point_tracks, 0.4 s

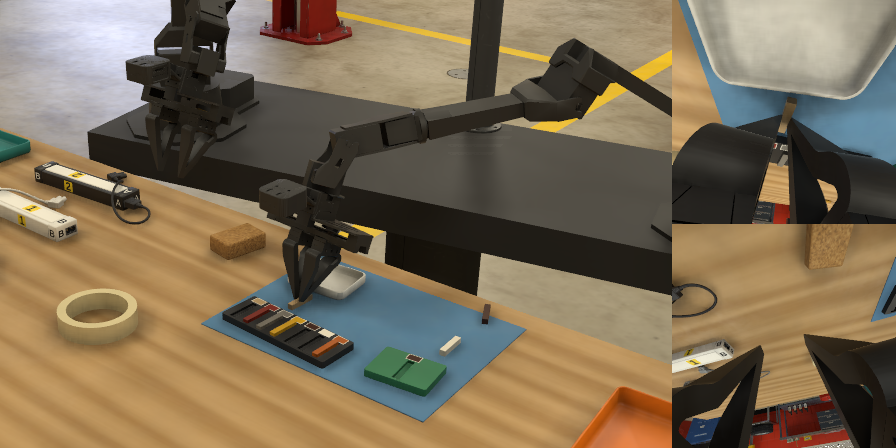R -233 -82 1416, -27 96 8, 78 27 -56, 40. L -47 89 1309, -28 95 12, 76 30 -58, 7. Camera 657, 3 -90 -43
0: (191.9, 82.3, 1.406)
1: (155.2, 159.9, 1.432)
2: (184.5, 169.8, 1.399)
10: (324.8, 203.2, 1.295)
11: (306.4, 294.3, 1.301)
12: (291.3, 287.4, 1.317)

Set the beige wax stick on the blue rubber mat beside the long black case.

0: (191.9, 82.5, 1.406)
1: (155.2, 160.0, 1.432)
2: (184.4, 170.0, 1.399)
10: (324.6, 203.8, 1.295)
11: (309.5, 296.4, 1.298)
12: (287.7, 286.4, 1.320)
